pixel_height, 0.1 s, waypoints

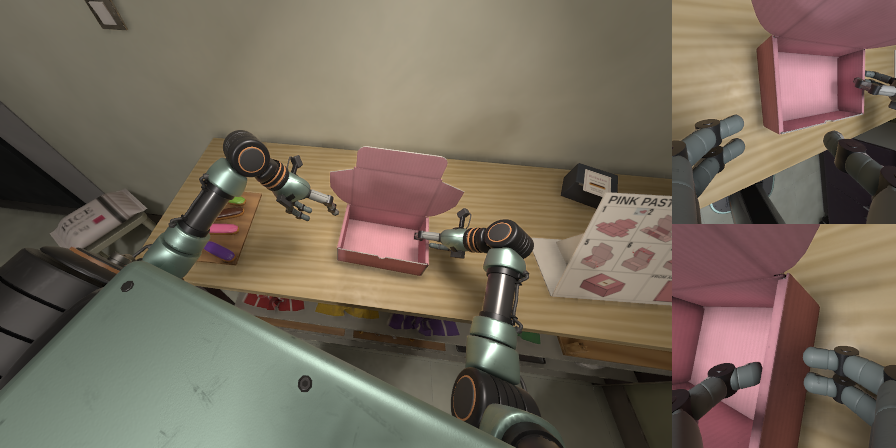R 260 643 384, -45 76 46, 87 49 4, 30, tips 0 -24 129, 12 23 131, -12 23 130. L -41 510 385, 53 85 6, 82 -49 -29, 69, tips 0 44 144, 12 -43 145, -12 -43 145. Base. Camera 696, 0 83 56, 100 0 0

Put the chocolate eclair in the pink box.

R429235106478497517512t500493500i500507500m500507500 L319211186500500500499t500500500i500500500m500500500 B500500500
